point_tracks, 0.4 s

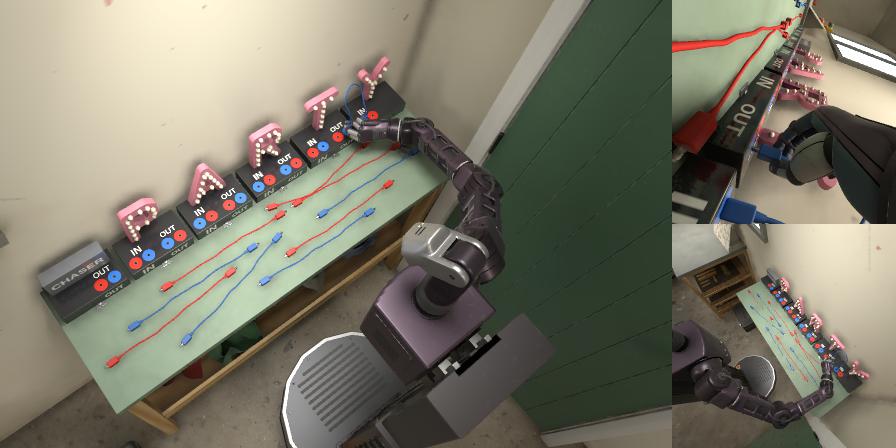R 42 -279 1635, -65 -50 57, -76 46 -47, 7, tips 12 31 104, 20 52 105, 6 49 105, -9 36 47, -18 35 43. Base. Camera 2285, 11 -41 -90
0: (380.2, 141.0, 1.567)
1: (353.7, 121.2, 1.641)
2: (346.6, 124.9, 1.629)
3: (0.012, 0.031, 0.104)
4: (0.020, 0.052, 0.105)
5: (0.006, 0.049, 0.105)
6: (-0.009, 0.036, 0.047)
7: (-0.018, 0.035, 0.043)
base: (0.000, 0.000, 0.000)

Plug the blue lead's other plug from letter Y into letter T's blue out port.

0: (379.9, 143.0, 1.574)
1: (352.6, 123.7, 1.647)
2: (347.3, 126.4, 1.637)
3: (0.015, 0.049, 0.097)
4: (0.018, 0.043, 0.102)
5: (0.005, 0.041, 0.101)
6: (-0.009, 0.035, 0.047)
7: (-0.018, 0.034, 0.044)
